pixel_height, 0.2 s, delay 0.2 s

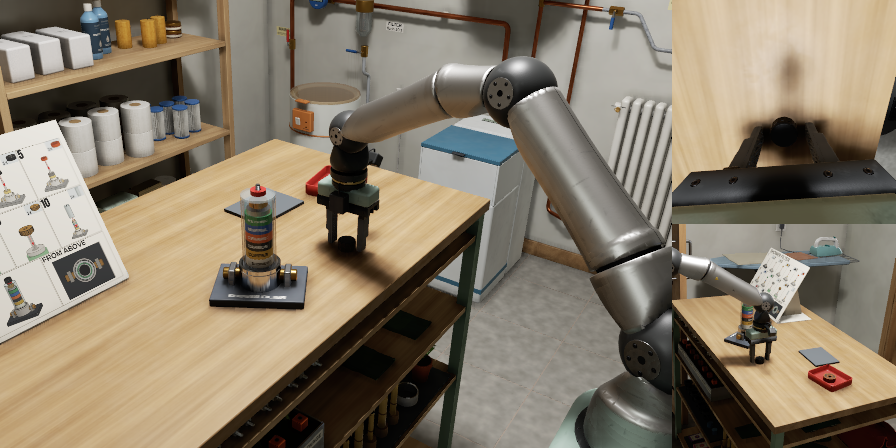R 38 632 1152, 1 100 0, 85 -1 -52, 54. Camera 651, 1 46 89, 100 -3 0

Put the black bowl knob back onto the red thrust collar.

R346240016500500500500
